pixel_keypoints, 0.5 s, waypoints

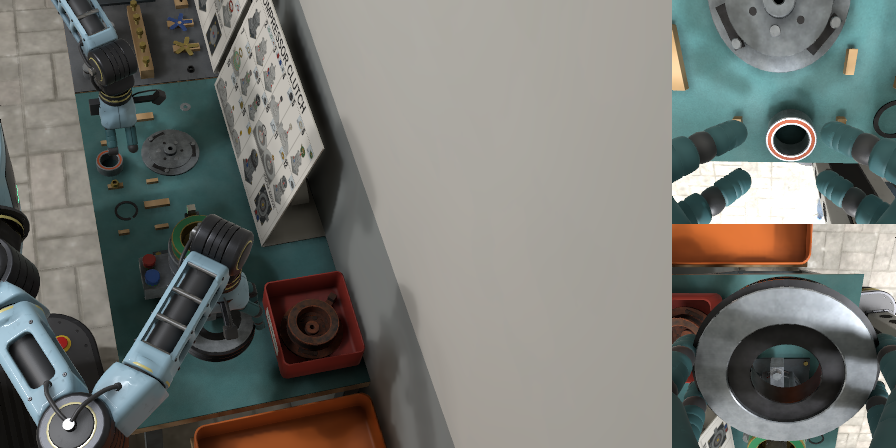R -184 149 1460, -14 55 82, -95 16 -26, 112, tips 19 -63 131, 19 67 130, -19 67 130, -19 -64 131. L -422 -163 1840, -13 55 82, 27 82 -50, 42, tips 19 29 113, 19 -30 114, -19 -30 114, -19 29 114. Base. Camera 1553, 13 -55 -82

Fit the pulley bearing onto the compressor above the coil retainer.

R384583498418631497343651500t499539503i501443502m501439500r501552501 L270344515276419515272386514t500501501i500500500m500500500r500500500 B500500500
